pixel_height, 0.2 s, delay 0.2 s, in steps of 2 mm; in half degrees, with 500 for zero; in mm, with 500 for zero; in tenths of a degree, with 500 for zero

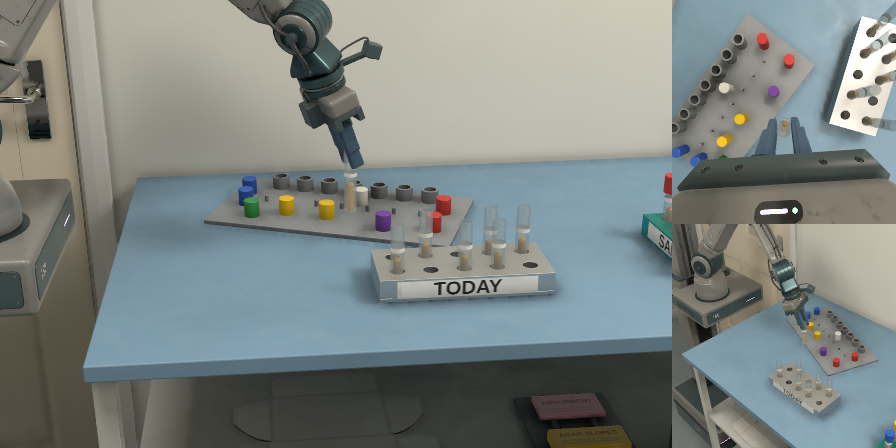R 17 492 1490, 30 94 16, 43 1 -90, 19. Base. Camera 1492, -1 38 93, 100 1 0

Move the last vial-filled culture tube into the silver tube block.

R381177498500508500498 B500500500
